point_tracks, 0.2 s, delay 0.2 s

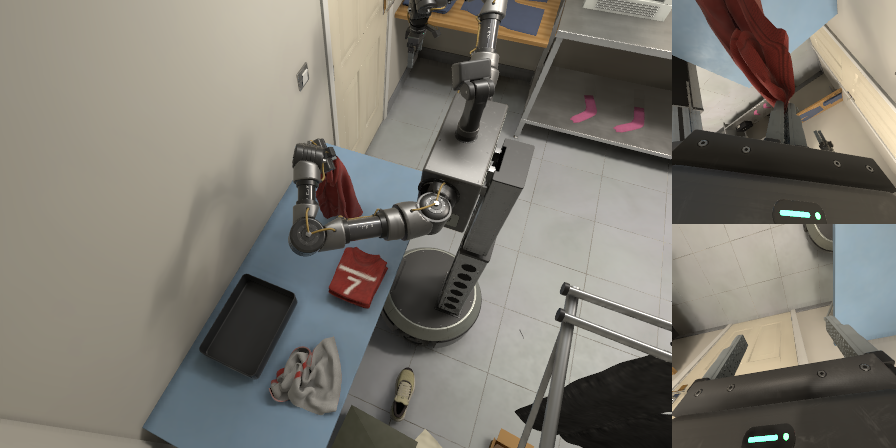R 330 -705 1737, 6 52 85, -41 79 -45, 110. L -14 -240 1477, 36 -14 92, -37 -93 0, 3. Base. Camera 1573, -6 -52 -85
0: (416.8, 28.5, 1.635)
1: (418.7, 45.4, 1.766)
2: (408.7, 64.4, 1.708)
10: (317.6, 155.4, 1.366)
11: (329.9, 152.7, 1.477)
12: (332.3, 158.8, 1.477)
base: (0.000, 0.000, 0.000)

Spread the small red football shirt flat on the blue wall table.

0: (416.8, 28.5, 1.635)
1: (418.6, 45.4, 1.767)
2: (408.7, 64.4, 1.708)
10: (317.7, 149.2, 1.325)
11: (329.9, 146.2, 1.435)
12: (331.9, 151.7, 1.436)
